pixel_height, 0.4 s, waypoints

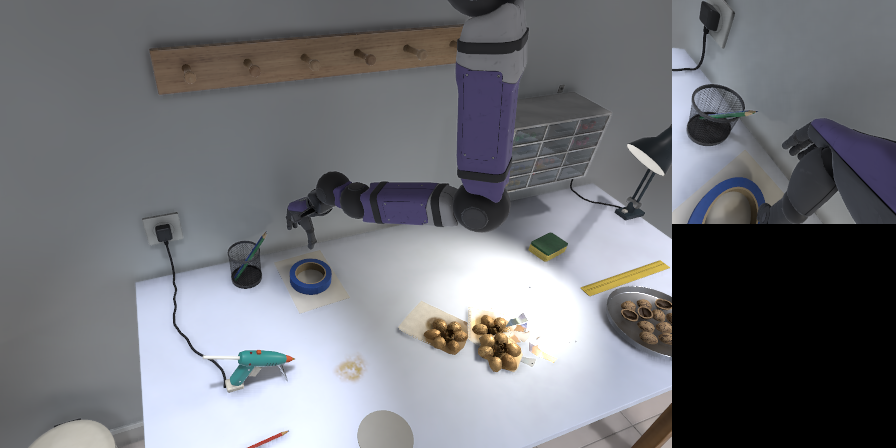R -63 781 926, 0 100 0, -59 0 81, 77, tips 15 1 122, 21 93 122, 4 93 123, -12 94 120, -28 93 103. Base. Camera 904, 2 63 78, 100 -4 0

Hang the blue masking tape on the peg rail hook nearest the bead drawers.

R301255051500499500470t500515500i500484501m500484500r500482500l501485504 B500500500
